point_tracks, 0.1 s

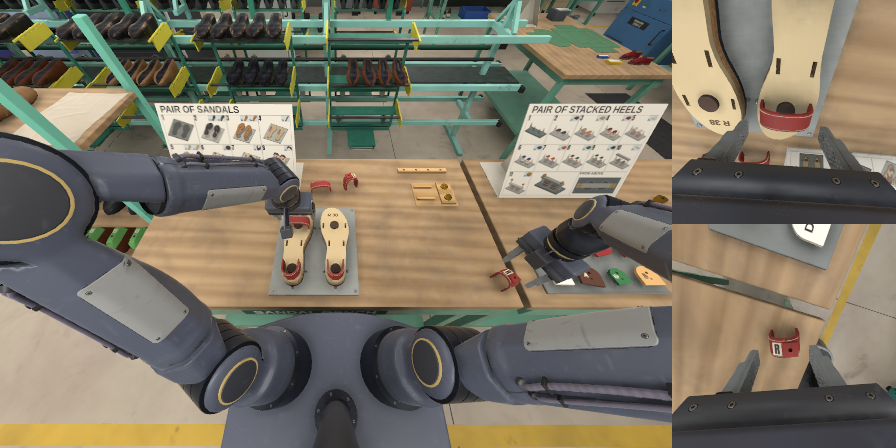R 464 117 564, 0 56 83, 37 77 -52, 62. L -117 -24 657, 0 27 96, -100 0 0, 88. Base. Head 0 56. Camera 626, 0 -56 -83
0: (558.6, 247.3, 0.465)
1: (506.6, 255.7, 0.586)
2: (532.6, 284.4, 0.543)
10: (286.8, 199.2, 0.541)
11: (276.8, 214.7, 0.657)
12: (313.8, 214.6, 0.657)
base: (0.000, 0.000, 0.000)
head: (0.000, 0.978)

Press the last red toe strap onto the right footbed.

0: (558.7, 247.3, 0.465)
1: (506.6, 255.7, 0.585)
2: (532.6, 284.5, 0.543)
10: (291.8, 186.3, 0.554)
11: (280.7, 205.6, 0.667)
12: (317.1, 205.1, 0.668)
